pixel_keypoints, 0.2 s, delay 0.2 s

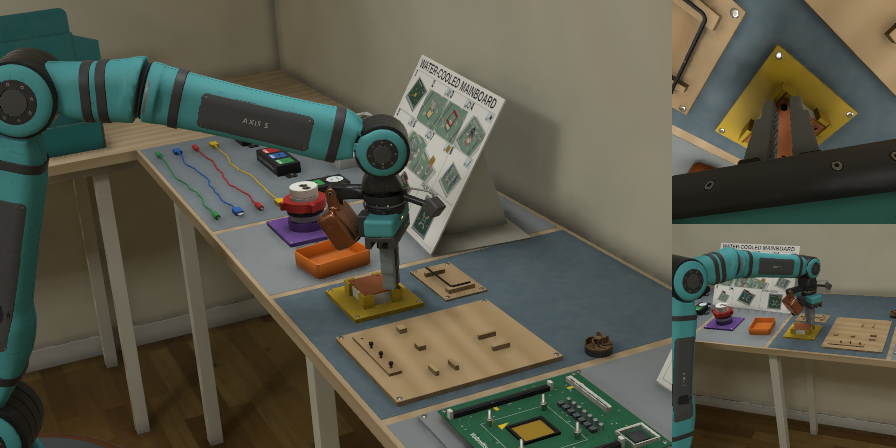R 89 88 1799, 8 93 35, -28 36 -89, 13. Camera 763, -8 -93 -35

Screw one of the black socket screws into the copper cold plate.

R549476501558577496549584505
